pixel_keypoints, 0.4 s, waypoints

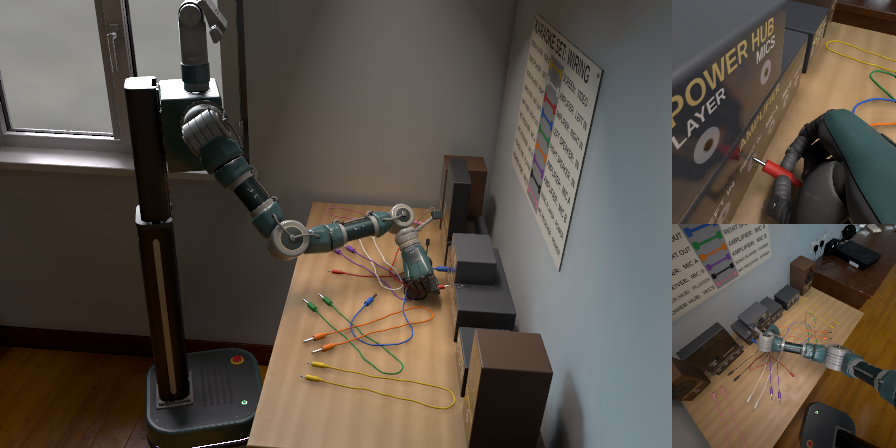R 276 182 1738, 48 78 39, -4 46 -88, 0, tips 18 36 106, 19 56 108, 6 45 63, -10 44 55, -22 42 50. Base. Camera 1767, 2 -89 -46

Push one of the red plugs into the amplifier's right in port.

R579549500597596500598602500t504519489i505481485m500501499r500500500l501499501 B500500500
